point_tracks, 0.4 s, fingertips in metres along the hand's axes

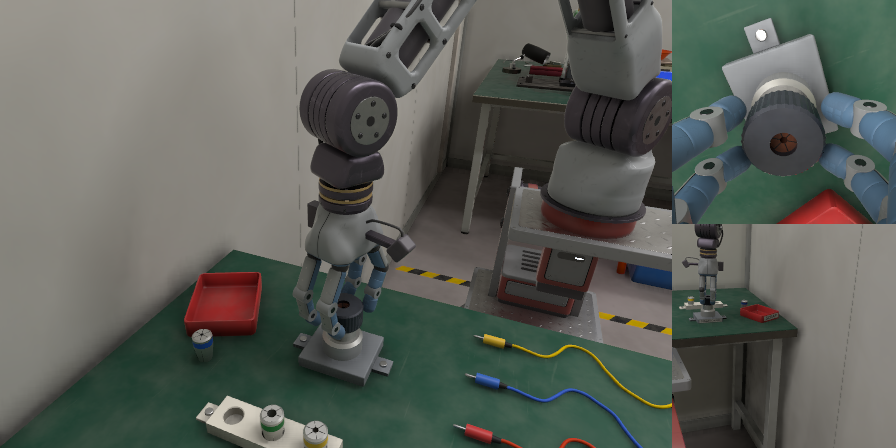R 9 108 584, -1 88 48, -64 36 -68, 45, tips 18 -30 146, 18 31 147, -18 31 147, -18 -30 146. Base. Camera 1213, 1 -88 -48
0: (343.8, 224.9, 0.527)
1: (357.4, 295.7, 0.606)
2: (325.0, 320.6, 0.562)
3 thumb: (0.018, -0.030, 0.146)
4 index: (0.018, 0.031, 0.147)
5 middle: (-0.018, 0.031, 0.147)
6 ring: (-0.018, -0.030, 0.146)
base: (0.000, 0.000, 0.000)

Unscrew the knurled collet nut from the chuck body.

0: (344.0, 224.9, 0.527)
1: (367.5, 308.0, 0.584)
2: (316.2, 307.5, 0.584)
3 thumb: (0.019, -0.030, 0.146)
